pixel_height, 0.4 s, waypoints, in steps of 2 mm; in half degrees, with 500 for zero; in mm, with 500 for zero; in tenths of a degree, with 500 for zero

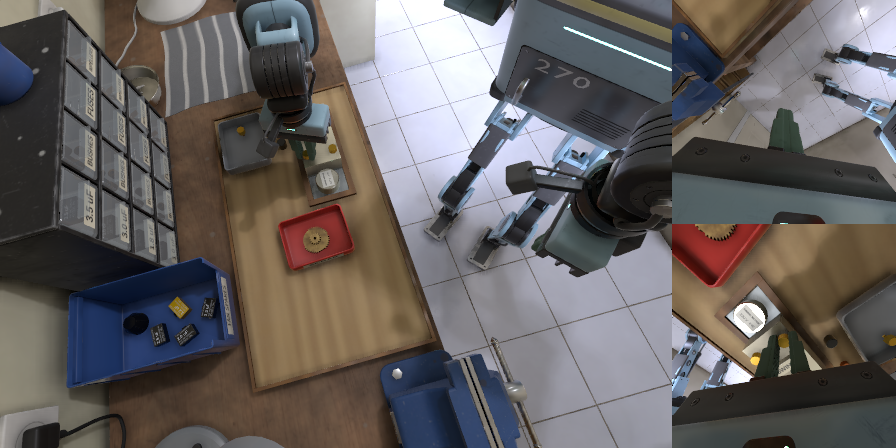R -114 568 364, 0 100 -1, -98 0 20, 14. L 233 447 127, 0 100 -1, 58 0 81, 0. Base. Camera 1532, -9 93 35, 100 9 0

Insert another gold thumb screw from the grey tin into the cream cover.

R305153480500512500496 L544244543500500500501 B500500500
